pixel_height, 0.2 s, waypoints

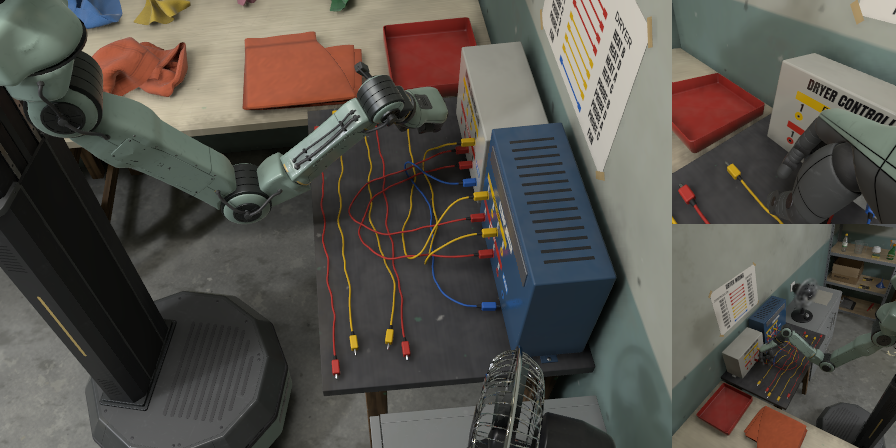R 84 1117 1095, -16 93 33, 92 2 39, 8, tips 20 37 148, 21 76 150, 8 52 89, -13 48 80. Base. Camera 1222, -6 80 60, 100 7 0

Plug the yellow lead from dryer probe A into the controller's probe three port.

R409120092514513505501i500501500m500500500r500500500 B500500500
